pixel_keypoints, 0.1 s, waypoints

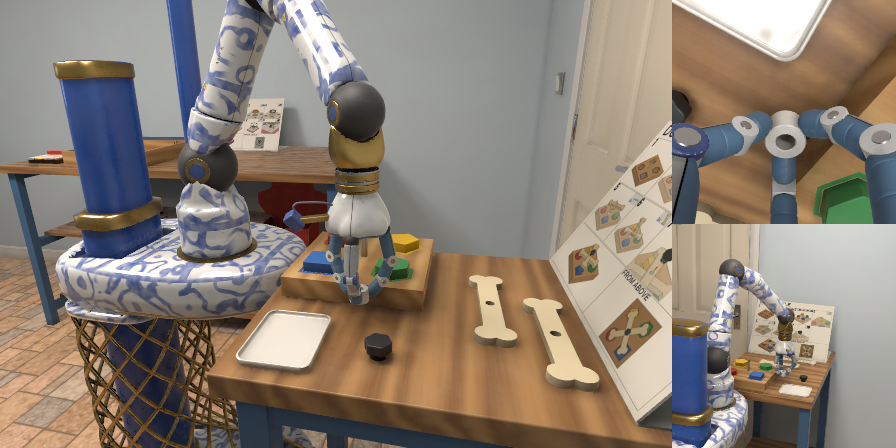R 33 95 630, 3 95 31, 25 -31 92, 22, tips 0 -18 146, 17 10 146, -17 10 146. Base. Camera 336, -2 -95 -31

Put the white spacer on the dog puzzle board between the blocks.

R524399578521516588528508561t500508497i490495496m511494495 B500500500
